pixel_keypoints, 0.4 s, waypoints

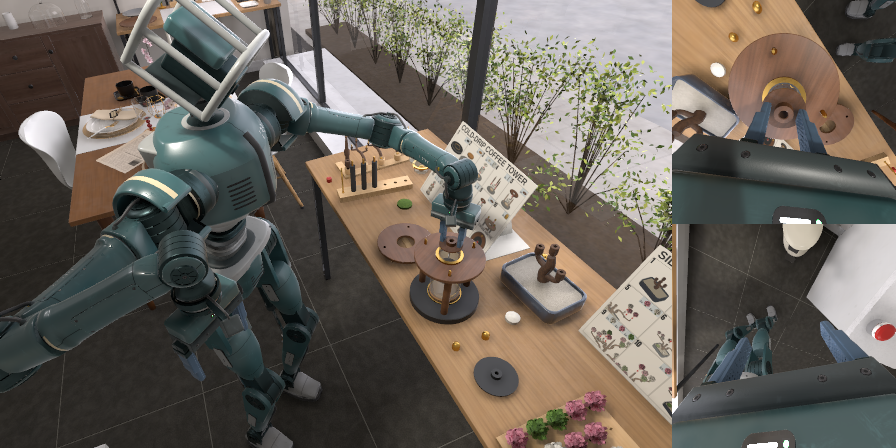R -192 204 734, 7 75 65, -51 59 -63, 97. L 304 40 1163, 7 75 66, -82 -33 46, 36. Base. Camera 1053, -7 -75 -66

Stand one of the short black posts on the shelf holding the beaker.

L619455489604505489624515489 B500500500
